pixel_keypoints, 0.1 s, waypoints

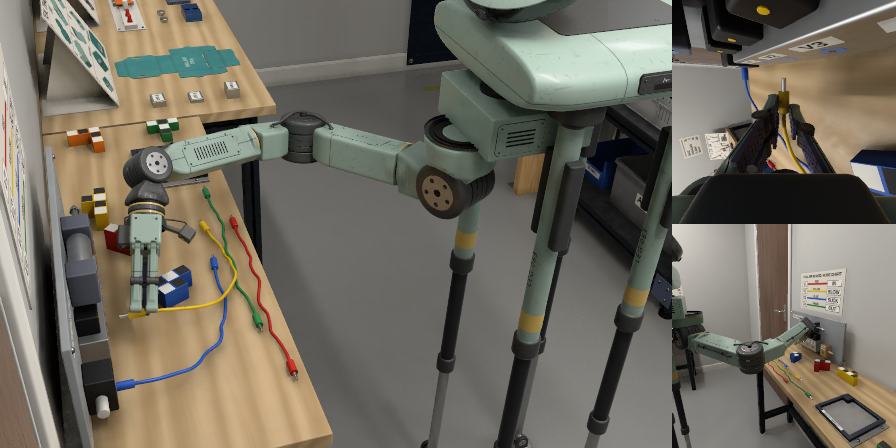R -325 135 1374, 5 95 -32, -22 32 92, 13. Base. Camera 973, 2 -82 -57

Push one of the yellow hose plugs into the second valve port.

R303524500301623505301627496 B500500500
